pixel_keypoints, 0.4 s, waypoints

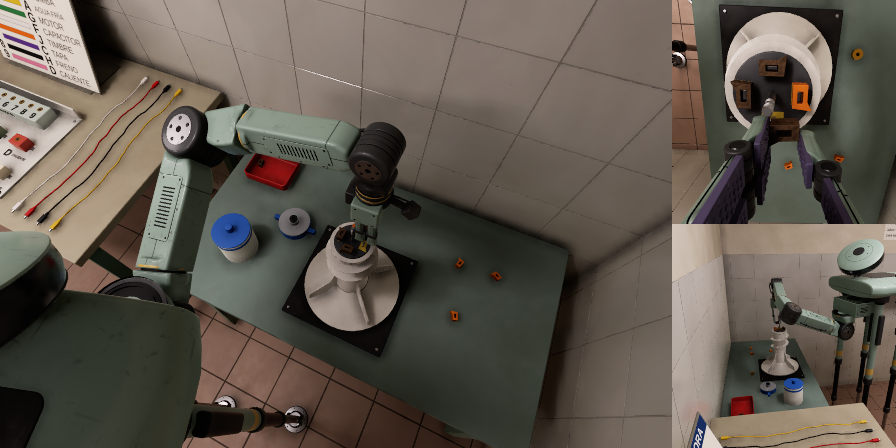R 69 12 763, 3 47 88, 40 -81 42, 23. Base. Camera 1029, -3 -47 -88

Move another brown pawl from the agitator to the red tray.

R532404556530465550530446546 B500500500
